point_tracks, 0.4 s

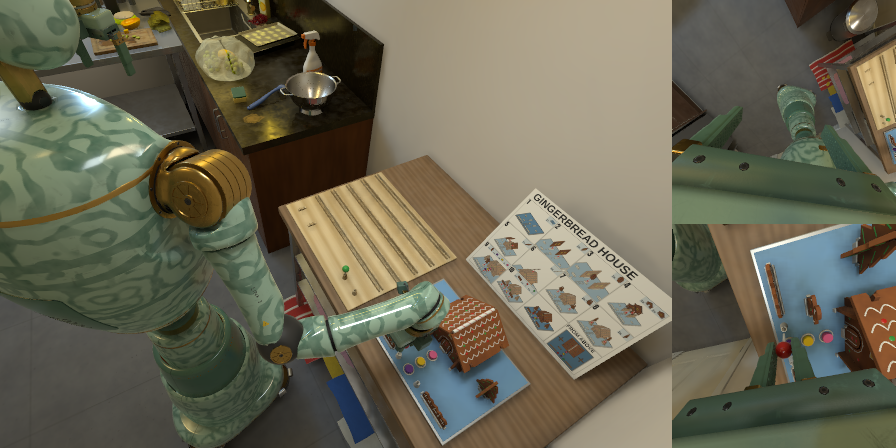R 169 292 849, -4 64 77, 88 -34 33, 21. L -547 -382 837, -3 64 77, 96 25 -16, 110. Base. Camera 942, 3 -64 -77
0: (414.9, 322.3, 0.757)
1: (397.5, 346.6, 0.843)
2: (411.1, 339.0, 0.856)
10: (80.8, 8.7, 0.744)
11: (130.5, 68.9, 0.826)
12: (84.6, 59.6, 0.847)
base: (0.000, 0.000, 0.000)

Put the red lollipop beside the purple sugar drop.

0: (414.2, 322.7, 0.759)
1: (397.4, 346.8, 0.845)
2: (410.4, 339.6, 0.858)
10: (80.7, 8.6, 0.744)
11: (130.5, 68.8, 0.826)
12: (84.5, 59.5, 0.847)
